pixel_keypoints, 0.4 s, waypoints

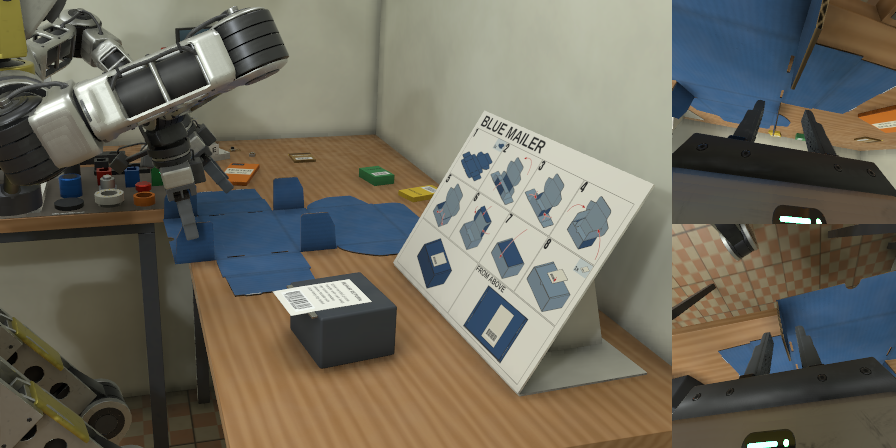R -248 6 1290, 16 90 40, -29 -34 89, 32. L -223 -85 1514, 57 69 44, -28 -34 90, 53. Base. Camera 527, 2 -94 -35

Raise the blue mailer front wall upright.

R337405500355507511353501489 L348368500385427500390443500 B500500500
